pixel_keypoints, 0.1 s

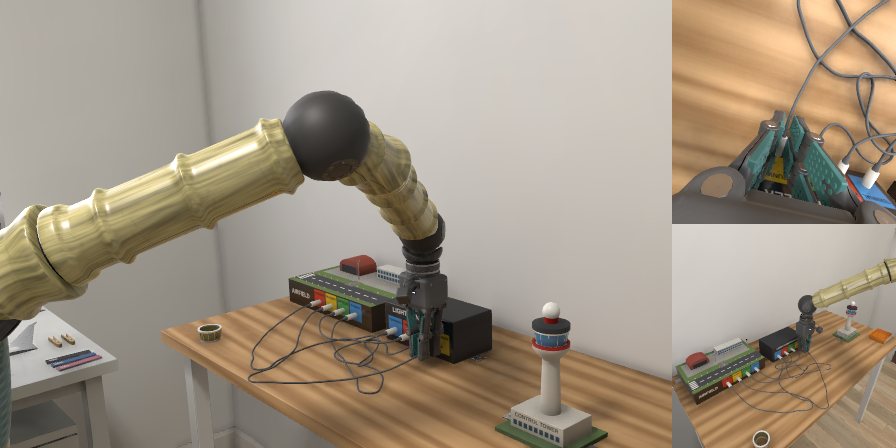R 170 236 1490, 5 97 22, -61 -15 78, 10. Camera 594, -5 -98 -21

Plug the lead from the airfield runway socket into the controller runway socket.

R588592502593683505586679499
